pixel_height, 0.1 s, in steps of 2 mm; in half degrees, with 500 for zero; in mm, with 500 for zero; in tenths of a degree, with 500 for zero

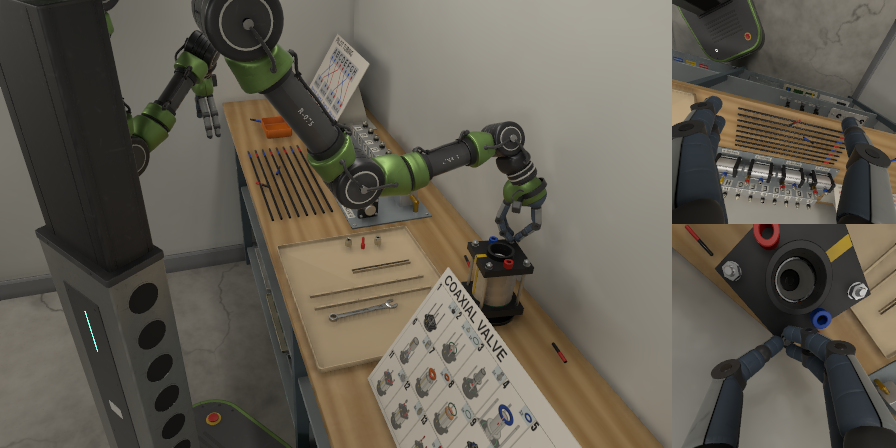R 415 734 1073, -1 100 1, -92 -2 39, 0, tips 0 -9 145, 12 8 146, -12 9 147. L -361 644 1492, 0 100 0, -44 0 90, 126, tips 0 75 145, 12 -74 147, -12 -74 147. Base. Camera 1780, 0 55 83, 100 -1 0

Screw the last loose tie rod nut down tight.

R514234524498580500499t500500500i500500500m500498500 L206122568 B500500500
